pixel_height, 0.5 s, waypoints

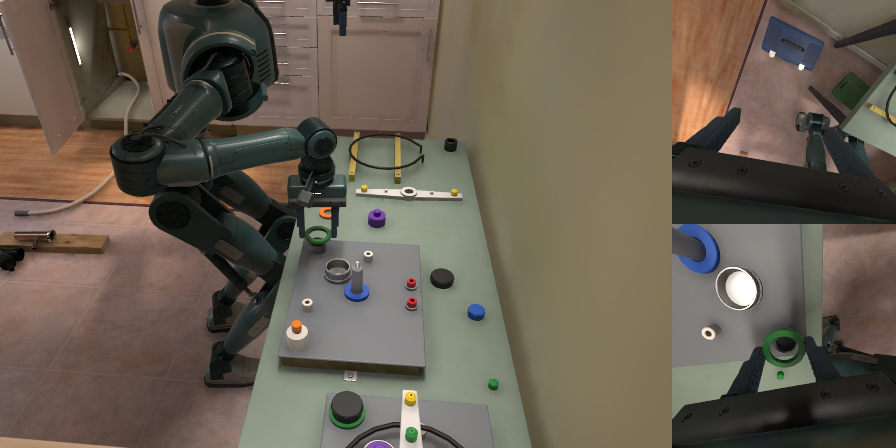R -37 652 869, 0 100 0, -100 0 -2, 53. L 11 491 1727, 0 100 0, 16 0 -99, 110. Base. Camera 741, 0 59 81, 100 0 0

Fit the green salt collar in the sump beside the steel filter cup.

R317235074500500500492 L339025249 B500500500
